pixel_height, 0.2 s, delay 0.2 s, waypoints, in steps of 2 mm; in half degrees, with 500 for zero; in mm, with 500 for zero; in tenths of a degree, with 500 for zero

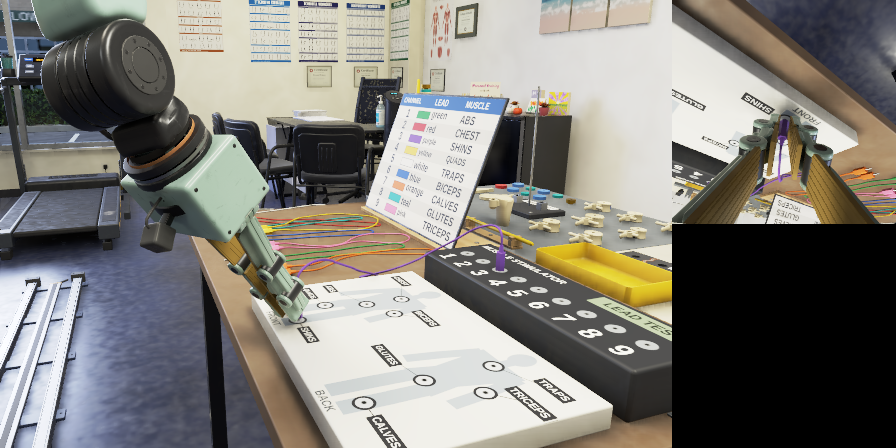R -65 273 669, 41 81 42, -77 6 64, 12. Base. Camera 1117, 0 25 97, 100 0 0

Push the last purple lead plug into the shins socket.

R284303419499501501488 B500500500
